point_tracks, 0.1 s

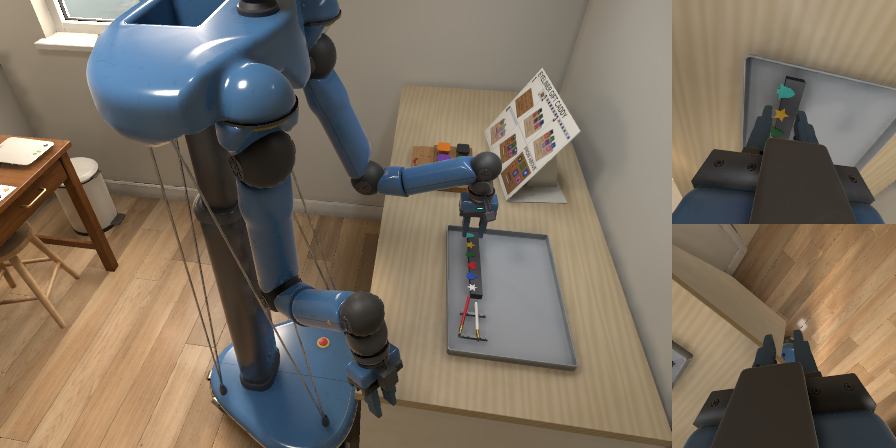R 89 344 932, 20 86 48, -76 44 -47, 28. L 385 21 1367, 4 74 67, 99 7 -13, 33. Base. Camera 1840, -1 -74 -67
0: (371.2, 356.5, 0.875)
1: (390.0, 394.3, 0.943)
2: (372.2, 409.5, 0.921)
10: (478.6, 197.5, 1.287)
11: (481.5, 231.2, 1.364)
12: (462.0, 229.9, 1.371)
base: (0.000, 0.000, 0.000)

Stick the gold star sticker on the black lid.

0: (371.2, 356.3, 0.875)
1: (390.1, 394.1, 0.943)
2: (372.2, 409.3, 0.921)
10: (480.5, 204.2, 1.285)
11: (482.3, 237.9, 1.362)
12: (462.9, 236.0, 1.369)
